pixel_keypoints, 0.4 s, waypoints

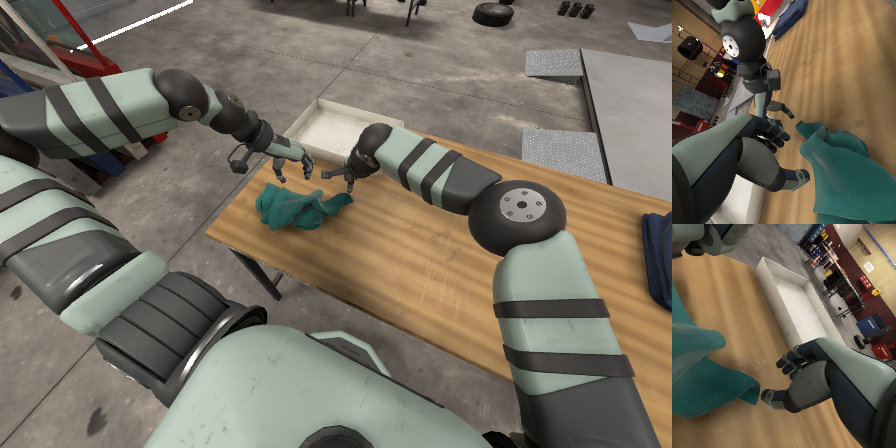R 37 -117 664, -6 56 82, -5 -83 56, 34, tips 12 16 105, 17 63 106, 3 63 106, -10 64 103. L -101 -116 566, 0 53 85, -96 23 -14, 45, tips 13 -11 104, 18 -68 105, 4 -69 105, -11 -69 102. Base. Head 25 58. Camera 1368, 0 -53 -85

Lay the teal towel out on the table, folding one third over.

R514408572510465561509442564t500500500i500500500m500500500r500500500 L449366500444432499473424501t500500500i500500500m500501500r500500500 E499500
